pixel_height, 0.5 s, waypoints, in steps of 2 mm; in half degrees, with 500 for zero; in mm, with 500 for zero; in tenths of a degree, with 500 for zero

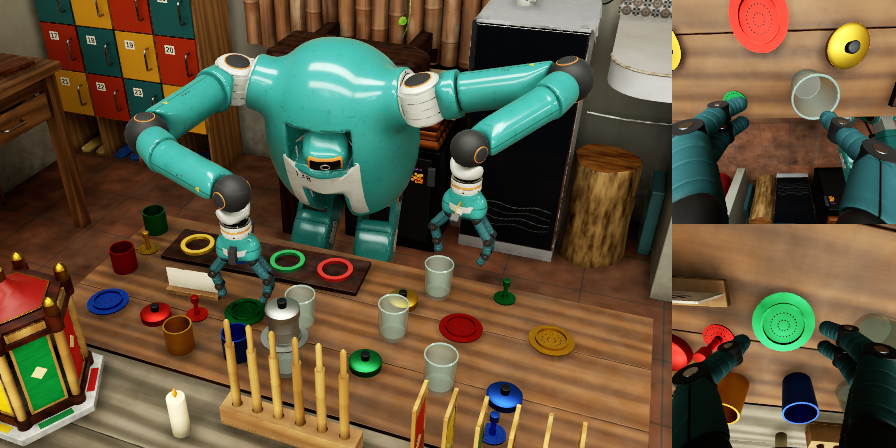R -210 905 1153, 0 100 -1, 99 0 -16, 73, tips 0 -45 146, 12 44 147, -12 44 147. L 240 844 1201, 0 100 -1, -90 1 44, 76, tips 0 47 145, 12 -46 147, -12 -46 147. Base. Camera 1723, -1 54 84, 100 2 0

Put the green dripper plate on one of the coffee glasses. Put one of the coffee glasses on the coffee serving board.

R242291409500500500501t500500500i500501500m500501500 L442249438500500501501t500500500i500500500m500500500
